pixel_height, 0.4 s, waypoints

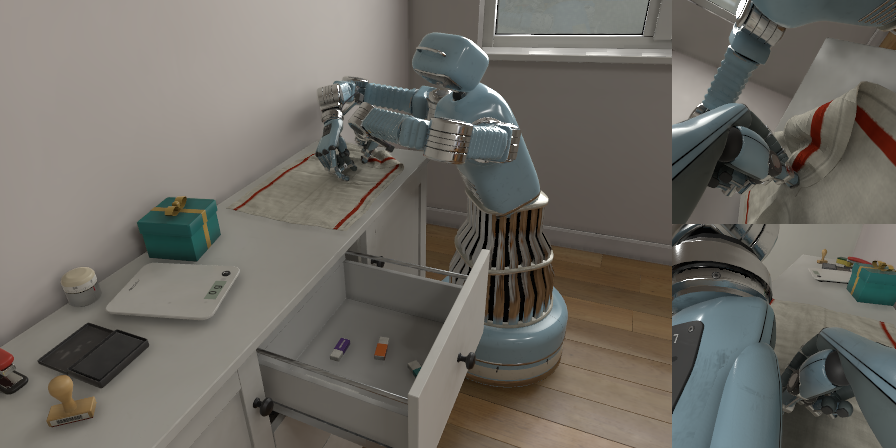R -4 562 1345, 52 85 -8, -42 18 -89, 14, tips 17 61 127, 16 114 127, 6 69 81, -9 63 71, -20 61 62. L 52 564 1456, -39 90 18, -39 2 -92, 0, tips 18 -77 127, 18 -93 126, 6 -65 76, -10 -65 57, -22 -62 51. Camera 806, -4 48 88, 100 7 0

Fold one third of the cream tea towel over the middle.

R348173236502500499504t499501500i498512502m500499500r500500500l500500500 L366153251501500499500t499487495i502510497m501502496r500499500l500500500
